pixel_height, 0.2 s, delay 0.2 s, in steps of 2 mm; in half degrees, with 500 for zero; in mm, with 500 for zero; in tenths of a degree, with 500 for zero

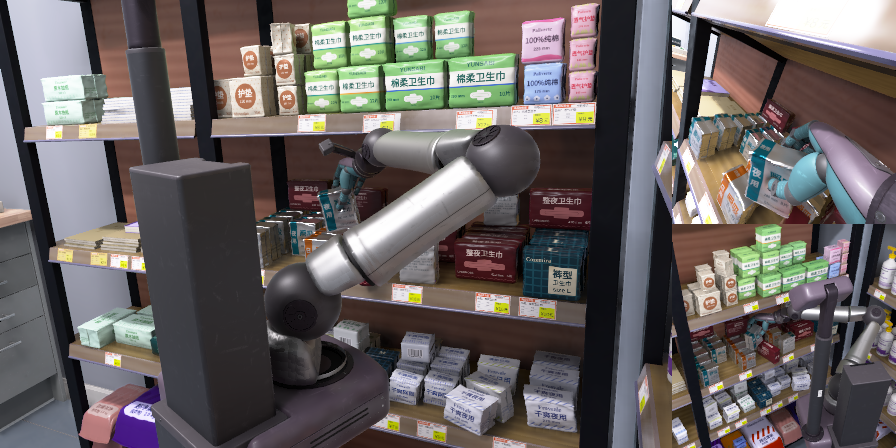R -10 254 1243, -34 87 35, -8 -40 91, 36, tips 15 19 125, 21 70 125, 4 69 125, -13 65 122, -27 66 109. Base. Camera 1330, -2 25 97, 100 7 0

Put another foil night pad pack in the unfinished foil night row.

R305197536490518489485t500505499i500499500m500499499r500499500l500501500 B500500500
